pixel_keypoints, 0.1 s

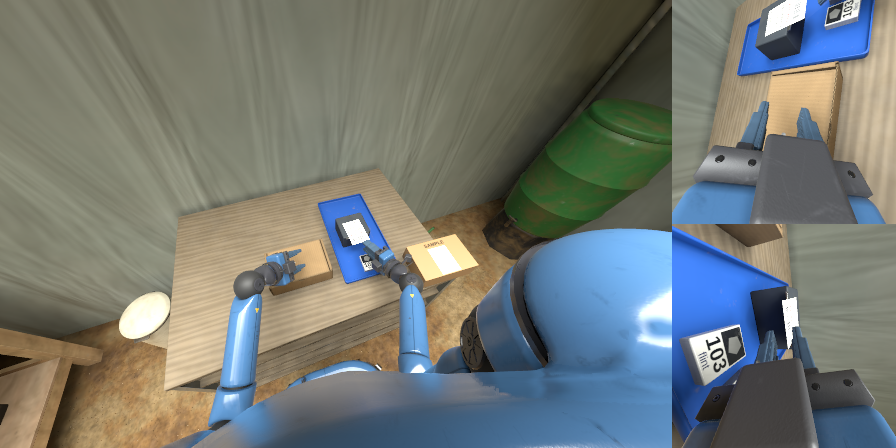R 123 87 878, -54 -49 69, -14 -76 -64, 24. L -131 122 779, 42 -16 89, 25 97 6, 43. Base. Head -17 52. Camera 1631, 0 -62 -79

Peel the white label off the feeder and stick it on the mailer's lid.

R554565488 L439569500 B500500500
